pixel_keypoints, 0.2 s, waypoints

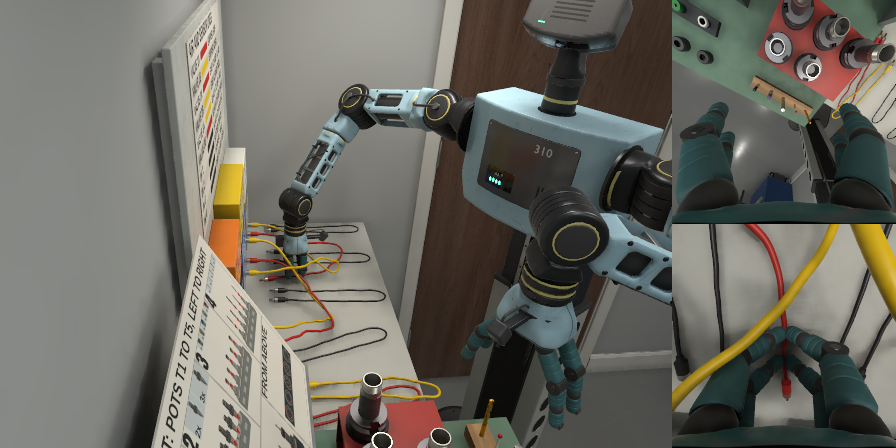R -117 136 1420, -5 87 49, 25 49 -84, 0, tips 18 -5 132, 19 9 133, -19 8 133, -19 -8 133. L 232 193 639, -5 87 50, -60 -42 68, 112, tips 19 66 131, 19 -66 131, -19 -66 131, -19 66 131. Base. Camera 1646, 5 -87 -49

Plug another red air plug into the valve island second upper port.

R463514504462564506464573501t500502496i500492494m500493494r500508494 L704613500
